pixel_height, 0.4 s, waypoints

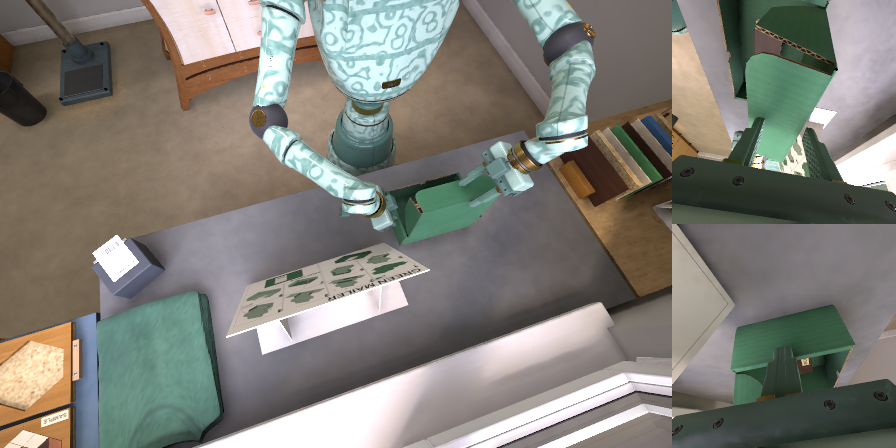R 164 793 341, 53 84 13, -26 1 97, 0. L 325 642 339, -49 86 -13, 27 0 -96, 48. Base. Camera 872, 0 93 37, 100 0 0

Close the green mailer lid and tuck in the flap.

R391216073500500501501 L460184207500500500499 B500500500
